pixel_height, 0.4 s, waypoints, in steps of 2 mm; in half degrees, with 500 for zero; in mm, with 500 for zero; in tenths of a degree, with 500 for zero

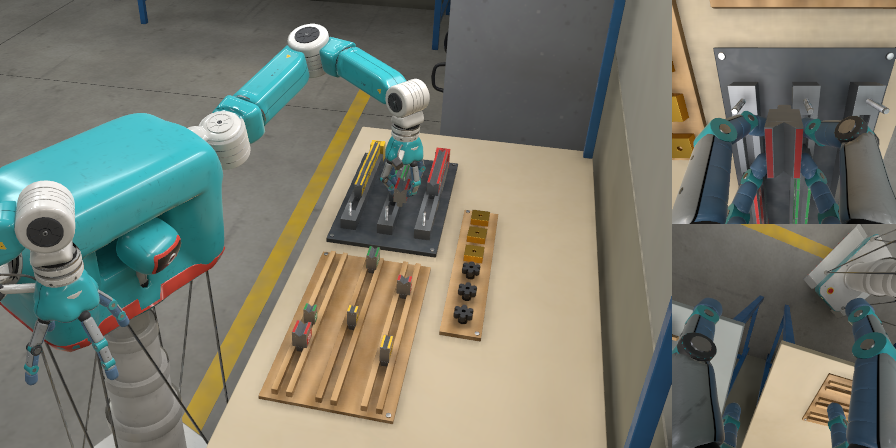R -353 727 769, 0 100 0, 64 1 77, 126, tips 0 -73 123, 72 0 123, 0 72 123, -72 0 123. L 144 889 1448, -1 100 -1, -86 -1 -51, 36, tips 0 24 122, 25 0 122, 0 -25 122, -25 0 122. Base. Camera 1871, 0 56 83, 100 0 0

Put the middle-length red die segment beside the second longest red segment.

R078346572 L428174488500500500486t500476487i463500476m500537475r537500475 B500500500
